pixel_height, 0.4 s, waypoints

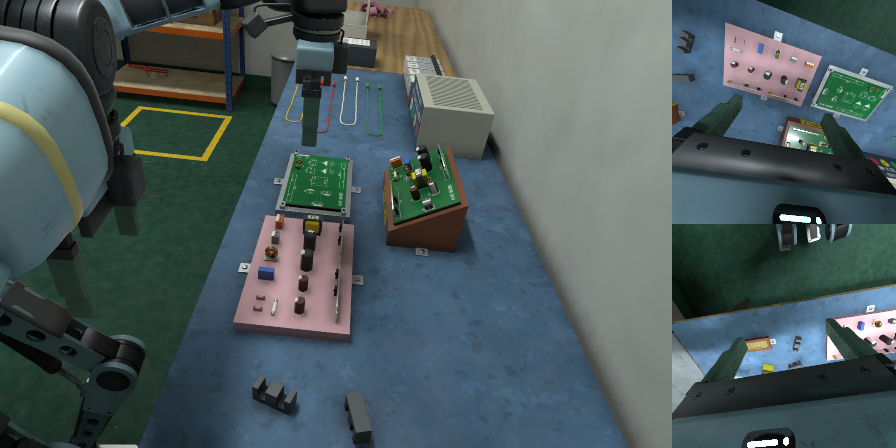R -197 324 356, 0 100 0, -1 0 100, 110. L -10 293 664, 0 100 0, -1 0 100, 110. Base. Camera 545, 6 59 81, 100 -9 0

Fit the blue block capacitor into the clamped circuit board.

R106259221 L310119252 B530452475
